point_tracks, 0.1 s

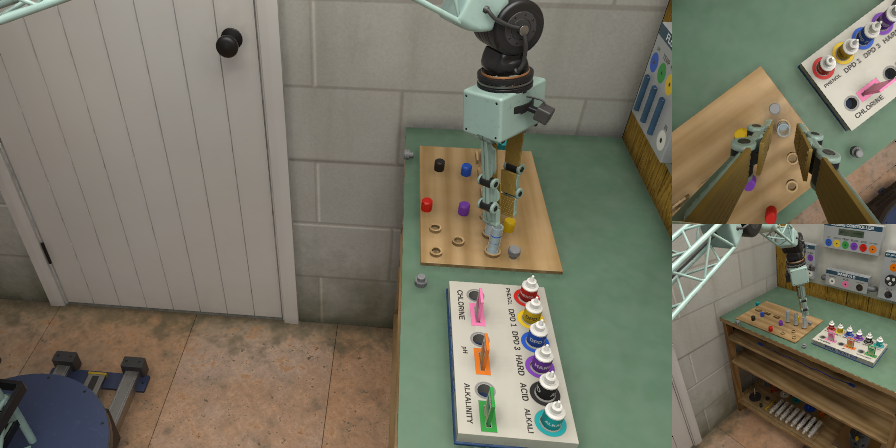R 305 -29 1131, 11 84 52, -77 40 -49, 34. Camera 821, 0 -77 -64
0: (501.3, 148.6, 1.068)
1: (508.4, 201.6, 1.144)
2: (489.6, 213.0, 1.118)

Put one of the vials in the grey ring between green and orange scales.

0: (500.5, 152.2, 1.073)
1: (507.6, 204.7, 1.149)
2: (488.9, 216.2, 1.123)
